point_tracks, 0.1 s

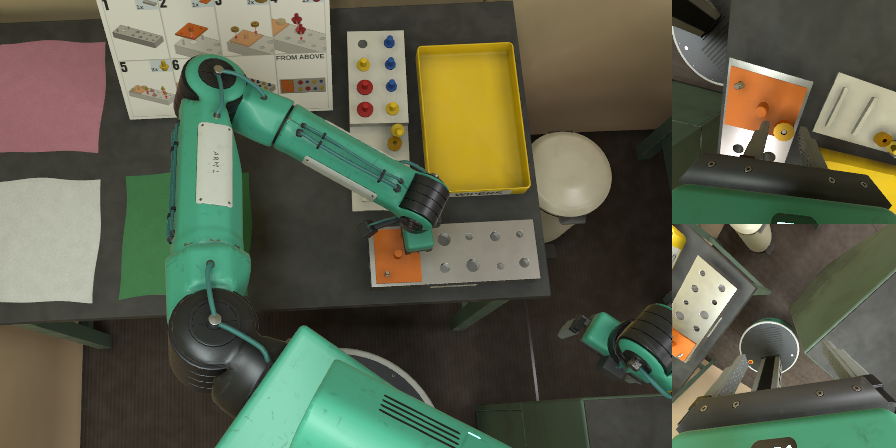R 411 203 1113, 0 26 97, 82 55 -15, 110. L 137 17 1339, 0 26 97, -15 -96 25, 42. Base. Camera 2221, 0 -26 -97
0: (628.6, 345.4, 0.997)
1: (561.7, 328.9, 1.123)
2: (634.5, 376.8, 1.104)
10: (414.7, 215.3, 1.223)
11: (404.8, 216.4, 1.347)
12: (410.4, 248.2, 1.331)
base: (0.000, 0.000, 0.000)

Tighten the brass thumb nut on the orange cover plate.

0: (628.5, 345.6, 0.997)
1: (561.6, 328.9, 1.123)
2: (634.5, 376.8, 1.104)
10: (415.4, 215.6, 1.222)
11: (397.8, 219.2, 1.344)
12: (418.2, 245.1, 1.332)
